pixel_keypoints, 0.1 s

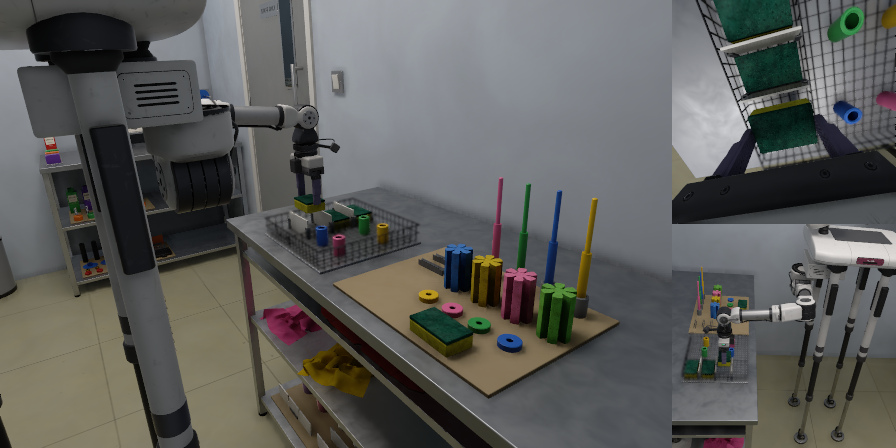R -76 -77 1298, 5 94 33, 52 26 -81, 81. Base. Camera 471, -5 -94 -33

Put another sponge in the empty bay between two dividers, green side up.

R470401506465457504480468510
